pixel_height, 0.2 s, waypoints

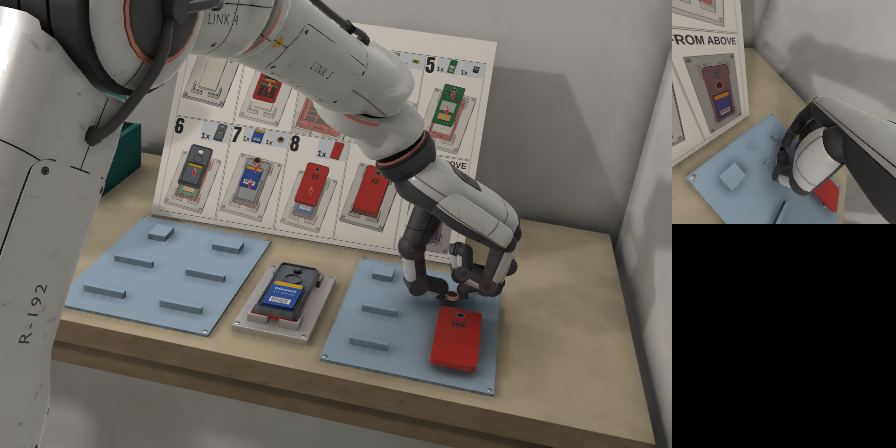R 186 477 838, 2 100 1, 100 -2 9, 0, tips 24 50 154, 26 82 157, 9 61 97, -14 57 86, -30 57 78. Base. Camera 486, 4 42 91, 100 -10 0

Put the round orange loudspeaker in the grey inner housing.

R452294015500500500499t500503499i501497499m500500499r499501498l500500499 B500500500
